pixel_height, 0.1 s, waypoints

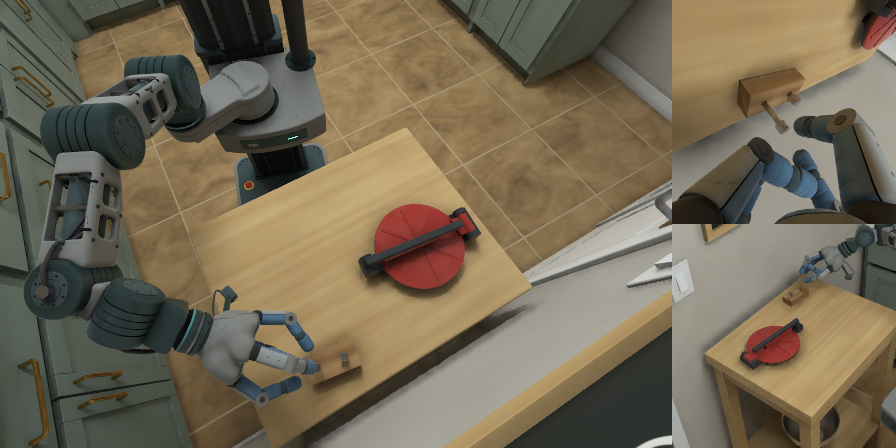R -74 562 -17, 79 56 -25, 54 -83 -16, 0, tips 0 28 121, 28 0 158, 0 28 158, -28 0 157. Camera 662, -2 93 38, 100 2 0

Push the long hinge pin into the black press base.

R300363096t500500500i500500500m500499500r500500500
